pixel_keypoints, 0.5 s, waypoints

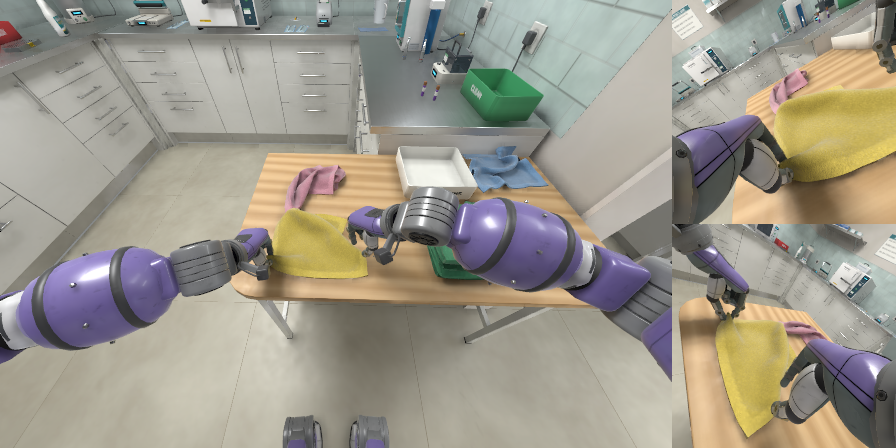R 55 52 523, -4 63 78, -59 -64 49, 13, tips 15 27 124, 15 67 126, 6 44 74, -10 40 66. L -165 86 553, 10 56 82, 0 83 -56, 0, tips 16 -40 123, 16 -57 124, 7 -45 63, -10 -43 56. Base. Head 0 52. Camera 1311, 0 -62 -78

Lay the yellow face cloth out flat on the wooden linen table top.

R527423584520491556517481552t500506500i500493500m500500501r500501501 L412513500t501489496i503513495m500500500r500500500 B500500500
